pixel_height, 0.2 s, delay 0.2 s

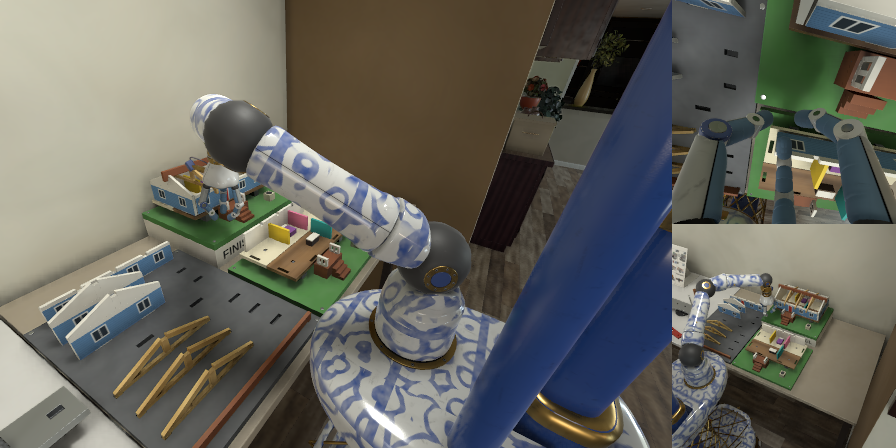R -282 415 720, -9 100 0, 72 6 69, 28, tips 0 -22 147, 19 11 147, -19 11 147. Base. Camera 558, 3 51 86, 100 -7 0

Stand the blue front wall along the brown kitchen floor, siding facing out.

R191220139506438504501t500499500i500500500m500500500 B500500500
